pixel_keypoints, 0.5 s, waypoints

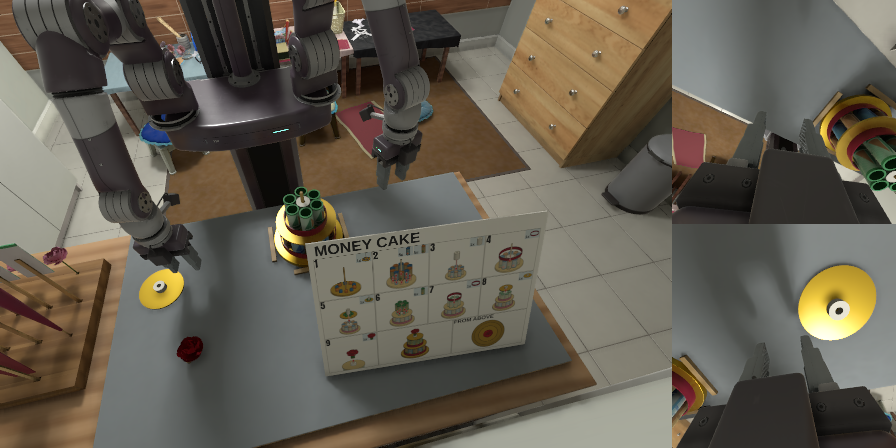R -349 93 752, 9 58 81, -99 13 2, 42. L 130 -108 757, 2 60 80, -83 45 -32, 44. Base. Camera 725, -3 -59 -81

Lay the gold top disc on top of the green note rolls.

R287540489330580490303581490 L561367501543438501564422501 B500499500
